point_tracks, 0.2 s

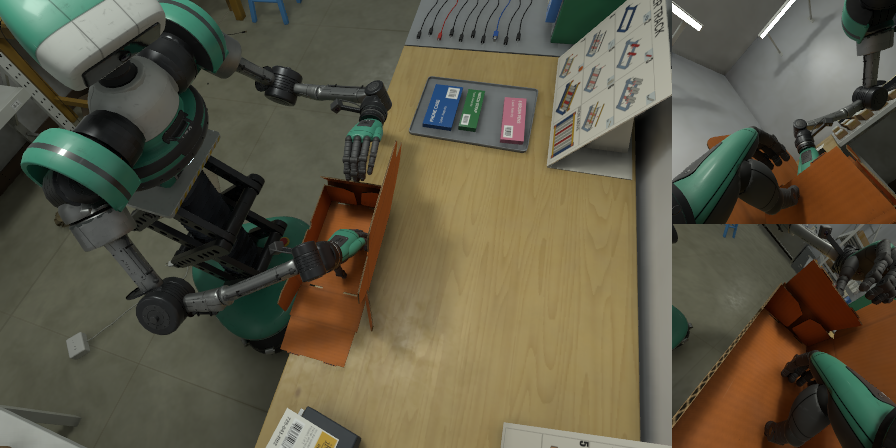R 33 85 968, 29 53 80, 39 -83 40, 65, tips 15 7 124, 21 87 125, 4 87 125, -12 87 121, -28 89 109. L 41 -111 914, -8 99 11, 32 -8 94, 36, tips 15 -21 125, 21 -72 125, 4 -72 125, -12 -72 122, -28 -76 110. Base. Camera 889, -15 -50 -85
0: (334.0, 233.0, 0.872)
1: (341.7, 273.8, 0.951)
2: (355.1, 243.4, 0.985)
3: (0.015, 0.007, 0.124)
4: (0.021, 0.087, 0.125)
5: (0.004, 0.087, 0.125)
6: (-0.012, 0.087, 0.121)
7: (-0.028, 0.089, 0.109)
10: (357.8, 120.7, 0.900)
11: (356.5, 174.7, 0.941)
12: (349.7, 173.9, 0.887)
13: (0.015, -0.021, 0.125)
14: (0.021, -0.072, 0.125)
15: (0.004, -0.072, 0.125)
16: (-0.012, -0.072, 0.122)
17: (-0.028, -0.076, 0.110)
base: (0.000, 0.000, 0.000)

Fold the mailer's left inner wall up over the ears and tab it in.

0: (335.1, 236.0, 0.883)
1: (341.9, 276.5, 0.961)
2: (355.4, 245.9, 0.997)
3: (0.014, 0.007, 0.124)
4: (0.022, 0.090, 0.126)
10: (364.5, 110.3, 0.923)
11: (361.9, 163.3, 0.955)
12: (357.7, 162.3, 0.919)
13: (0.017, -0.038, 0.120)
14: (0.021, -0.064, 0.124)
15: (0.004, -0.069, 0.124)
16: (-0.012, -0.069, 0.122)
17: (-0.028, -0.070, 0.110)
